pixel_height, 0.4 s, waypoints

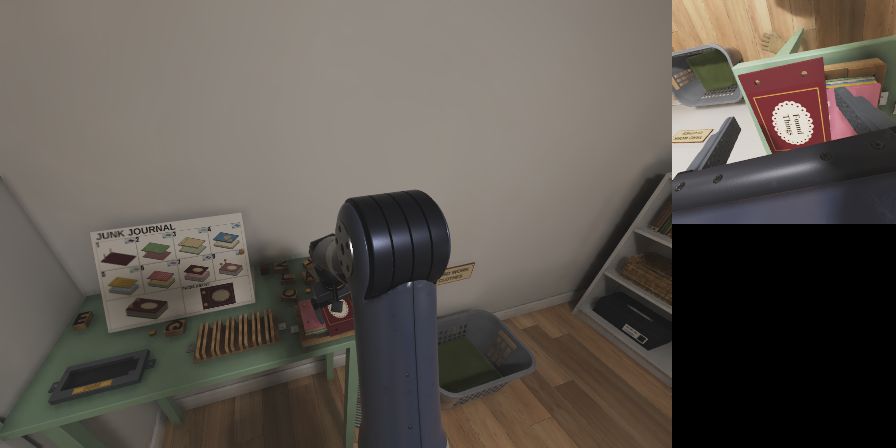R 15 589 504, 15 98 12, -91 19 -36, 110. Base. Camera 696, 0 53 85, 100 0 0

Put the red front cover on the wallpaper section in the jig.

R342308095487507518500 B500500500
